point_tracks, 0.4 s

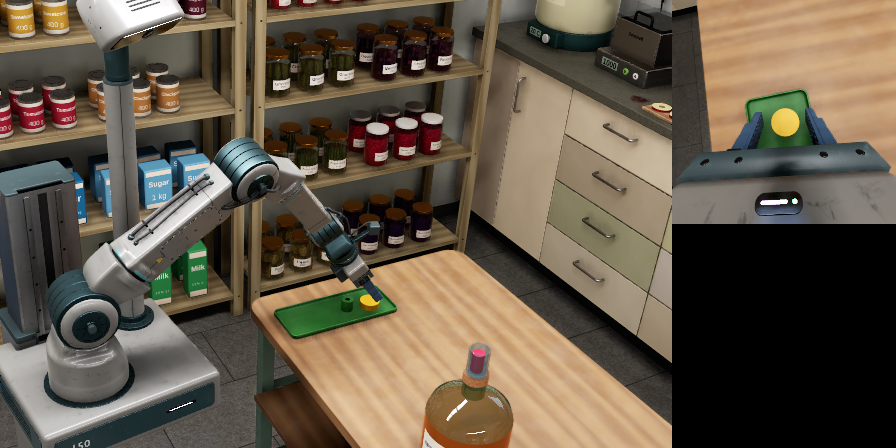R 80 146 2165, 48 63 62, 37 50 -79, 58. Base. Camera 2107, 6 -86 -50
0: (345.4, 255.2, 2.091)
1: (363.3, 277.6, 2.196)
2: (376.8, 296.4, 2.135)
base: (0.000, 0.000, 0.000)

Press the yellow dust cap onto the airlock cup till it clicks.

0: (345.7, 260.9, 2.099)
1: (363.5, 283.0, 2.203)
2: (377.0, 301.8, 2.142)
